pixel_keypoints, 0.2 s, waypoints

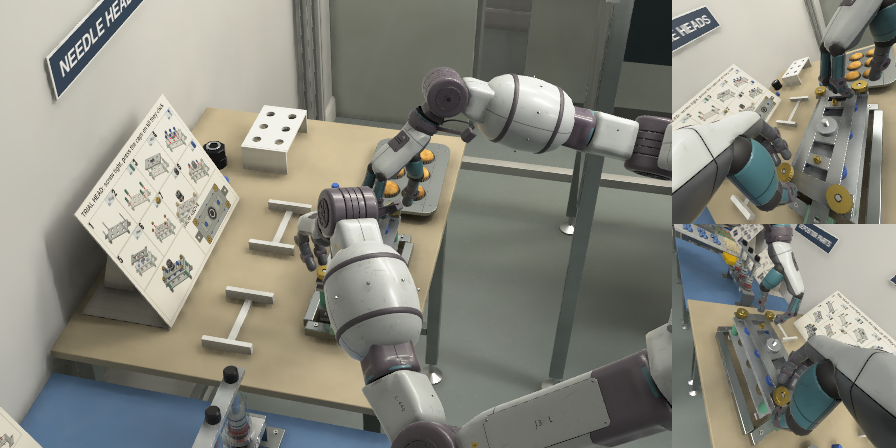R 118 -42 1941, 2 75 66, -91 29 -30, 40, tips 21 28 153, 33 88 154, 8 88 155. L -21 83 1798, 3 77 63, 56 51 -65, 38, tips 21 -29 153, 34 -86 155, 9 -87 154. Base. Camera 1349, -3 -77 -64

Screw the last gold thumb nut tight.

R558396501566459503546477497t501503500i500499500m501498500 L486492500499573504478557497t500498500i500501500m500500500 B500500500
